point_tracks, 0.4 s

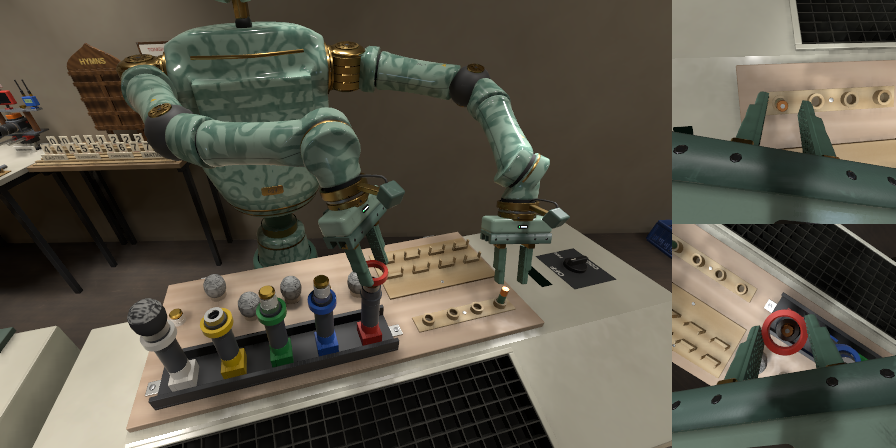R 60 71 485, 34 86 37, -53 51 -68, 45. L 347 105 596, 2 98 18, -100 1 4, 34. Base. Camera 523, -4 -82 -58
0: (348.0, 200.6, 0.440)
1: (380.8, 254.9, 0.508)
2: (362.9, 279.5, 0.463)
10: (515.2, 216.4, 0.575)
11: (496.1, 276.1, 0.598)
12: (523.6, 276.0, 0.595)
base: (0.000, 0.000, 0.000)

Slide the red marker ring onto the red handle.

0: (347.2, 203.9, 0.444)
1: (378.8, 259.3, 0.507)
2: (363.6, 280.1, 0.469)
10: (513.8, 218.1, 0.577)
11: (495.1, 277.6, 0.599)
12: (522.6, 277.4, 0.597)
